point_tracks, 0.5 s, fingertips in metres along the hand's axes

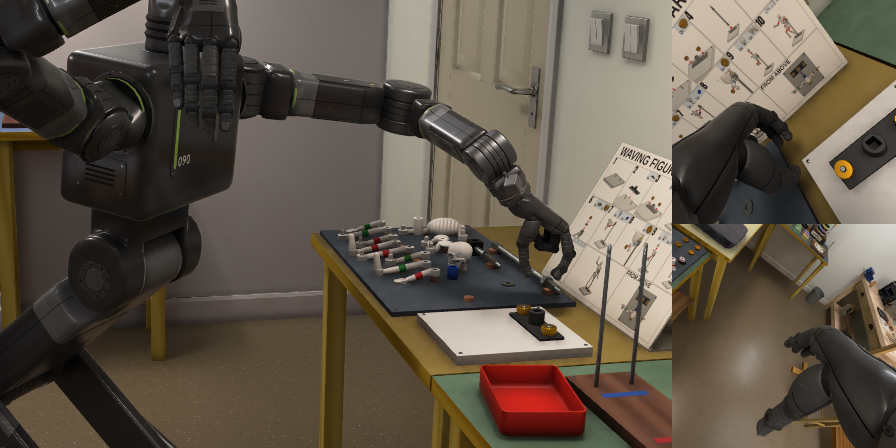R -129 -125 1214, -3 97 26, 9 26 -96, 96, tips 15 -12 123, 21 106 124, 4 106 125, -13 107 122, -28 104 102. L 357 81 1880, -4 97 25, -100 -3 -8, 34, tips 16 -23 124, 24 -71 125, 6 -72 126, -10 -40 66, -22 -39 59. Base. Camera 617, 3 -97 -25
0: (219.4, 1.2, 1.183)
1: (219.7, 102.8, 1.269)
2: (218.7, 119.4, 1.158)
3 thumb: (0.015, -0.012, 0.123)
4 index: (0.021, 0.106, 0.124)
5 middle: (0.004, 0.106, 0.125)
6 ring: (-0.013, 0.107, 0.122)
7 little: (-0.028, 0.104, 0.102)
10: (547.8, 202.1, 1.851)
11: (526.1, 269.2, 1.878)
12: (556.6, 269.9, 1.882)
13 thumb: (0.016, -0.023, 0.124)
14 index: (0.024, -0.071, 0.125)
15 middle: (0.006, -0.072, 0.126)
16 ring: (-0.010, -0.040, 0.066)
17 little: (-0.022, -0.039, 0.059)
base: (0.000, 0.000, 0.000)

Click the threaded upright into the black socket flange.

0: (219.6, 0.5, 1.183)
1: (220.0, 102.2, 1.270)
2: (219.1, 118.6, 1.158)
10: (538.0, 189.5, 1.989)
11: (518.5, 252.7, 2.014)
12: (545.9, 252.5, 2.023)
16 ring: (-0.010, -0.040, 0.065)
17 little: (-0.021, -0.039, 0.059)
base: (0.000, 0.000, 0.001)
